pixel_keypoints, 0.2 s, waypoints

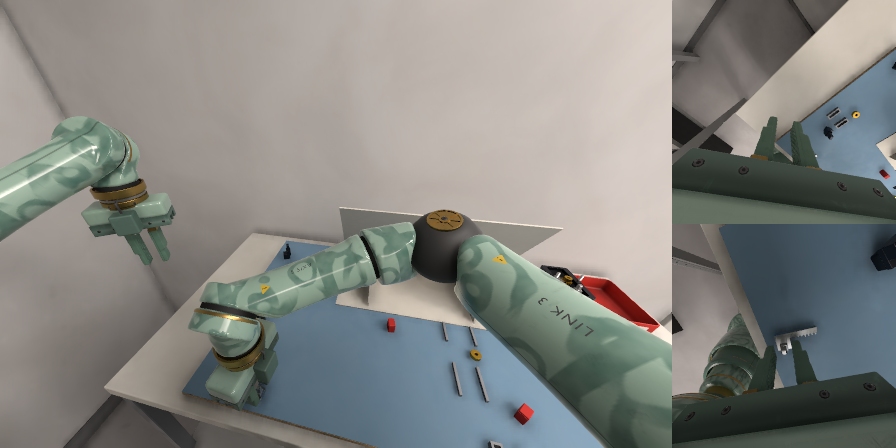R -139 292 399, 0 86 52, 28 -50 82, 23. L -363 64 451, 0 86 52, 93 -20 33, 20. Base. Head -8 31. Camera 497, 0 -86 -52

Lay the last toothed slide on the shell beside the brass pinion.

R407686502418751526425734479 L292465500 B500500500
